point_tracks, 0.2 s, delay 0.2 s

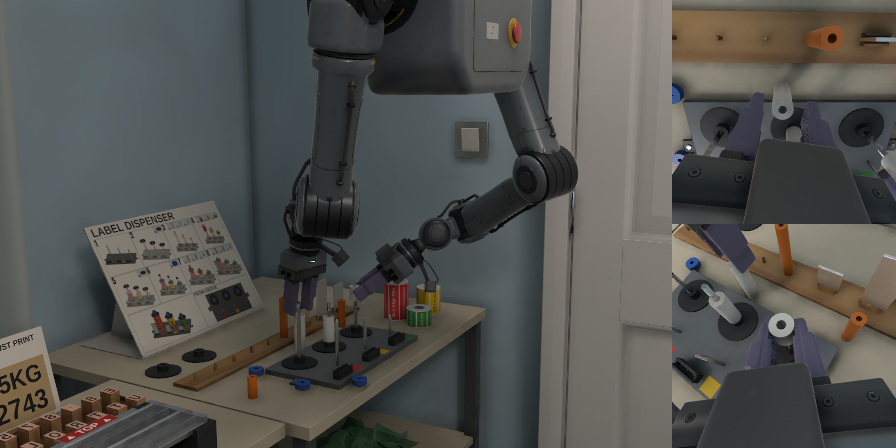R 51 148 1753, -80 60 -1, -15 -18 97, 22. L -79 171 1680, -11 95 29, 66 -14 73, 40. Base. Camera 1347, -2 -98 -18
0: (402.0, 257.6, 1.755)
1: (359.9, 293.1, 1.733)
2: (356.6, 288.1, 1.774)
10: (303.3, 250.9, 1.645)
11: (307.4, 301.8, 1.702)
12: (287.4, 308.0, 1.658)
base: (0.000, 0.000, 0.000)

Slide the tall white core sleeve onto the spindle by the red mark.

0: (401.7, 260.6, 1.756)
1: (358.7, 294.9, 1.745)
2: (357.1, 292.3, 1.765)
10: (303.6, 262.3, 1.649)
11: (301.1, 314.8, 1.691)
12: (294.4, 317.0, 1.676)
